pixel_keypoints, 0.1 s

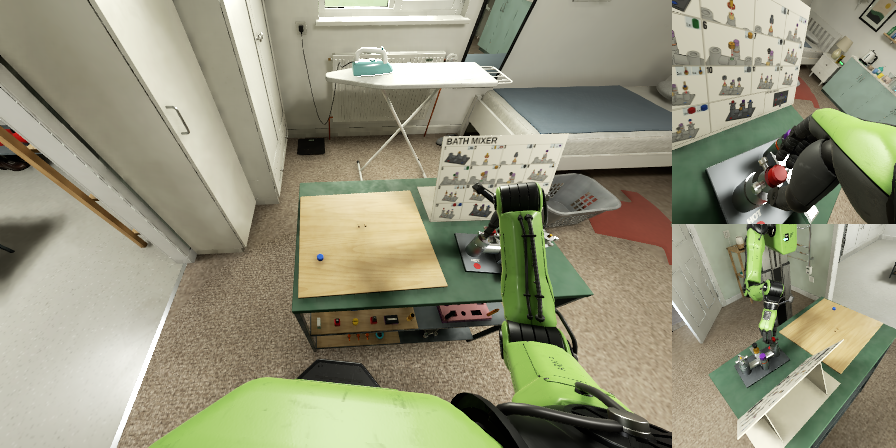R 463 19 659, 0 61 79, 89 -37 28, 33, tips 14 23 125, 23 71 125, 6 70 126, -10 41 62. Base. Camera 674, 0 -60 -80

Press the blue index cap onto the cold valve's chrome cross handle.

R683465496651511498661503495t500499500i500500500m500501500r500500503 B500500500
